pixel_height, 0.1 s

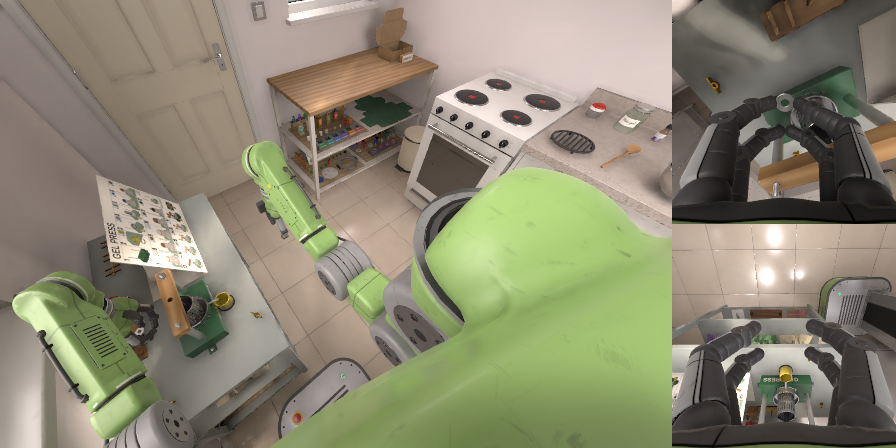R -166 610 444, 0 100 0, 61 0 -80, 49, tips 18 -33 147, 18 33 147, -18 33 147, -18 -33 147. L -501 675 148, -1 100 1, -16 -1 99, 16, tips 18 17 147, 18 -15 147, -18 -6 144, -18 9 144. Base. Camera 847, 0 81 59, 100 0 0

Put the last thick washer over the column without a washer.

R282224237500500500501t500500500i500500500m500500500r500500500 L149326212499498499485t500494497i500509497m500500499r500499500 B500500500
